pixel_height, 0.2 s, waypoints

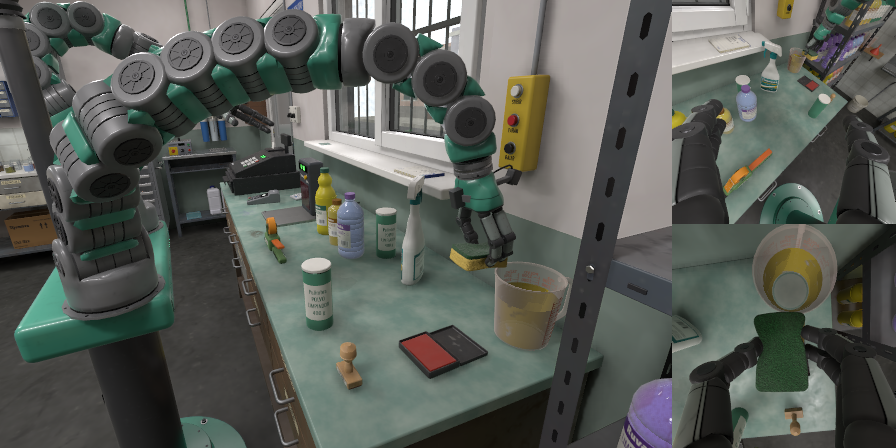R 256 271 594, 25 97 7, 29 0 -96, 38, tips 0 -29 146, 12 26 147, -12 27 147. L -231 66 1015, 76 49 -43, -41 -16 -90, 126, tips 0 75 145, 12 -74 147, -12 -74 147. Camera 464, -1 34 94, 100 4 0

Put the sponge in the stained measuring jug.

R497250191501507498485t500504499i500497499m500496500 L251123397500500500500
